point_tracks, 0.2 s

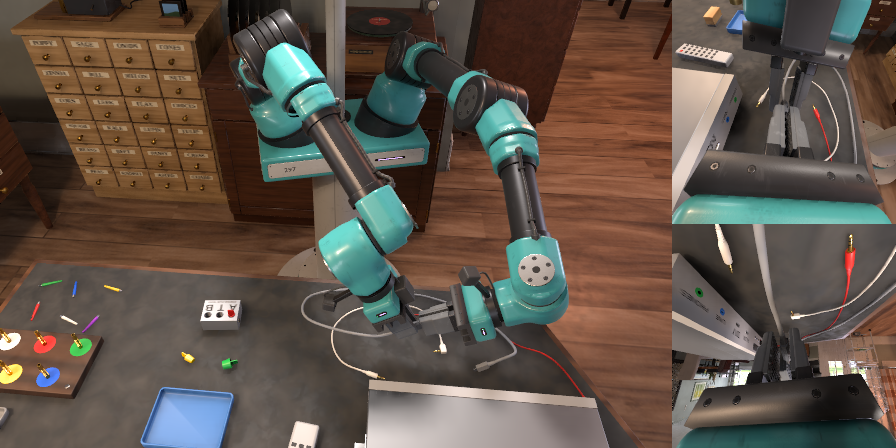R 120 176 863, 52 70 48, 5 -59 80, 16. L 161 171 856, -92 29 27, 5 -59 81, 4. Camera 805, -1 -73 -68
0: (370.2, 279.1, 0.805)
1: (404.2, 331.4, 0.848)
2: (403.0, 315.9, 0.877)
10: (497.1, 304.1, 0.824)
11: (427.0, 316.2, 0.866)
12: (428.4, 326.6, 0.847)

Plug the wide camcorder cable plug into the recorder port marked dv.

0: (370.2, 279.0, 0.805)
1: (404.3, 332.8, 0.846)
2: (402.9, 314.3, 0.880)
10: (497.0, 304.1, 0.824)
11: (427.0, 317.1, 0.864)
12: (428.1, 325.7, 0.848)
